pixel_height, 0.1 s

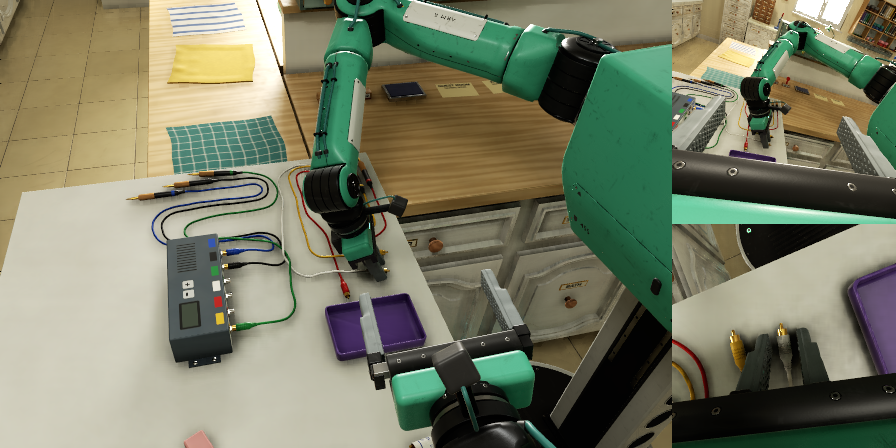R 101 753 691, 44 90 2, 3 1 -100, 25. L 102 417 346, -13 7 99, 98 -16 14, 110. Camera 769, 2 68 73, 100 -3 0

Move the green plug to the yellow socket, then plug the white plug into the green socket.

R378267014500500500475 L427296351
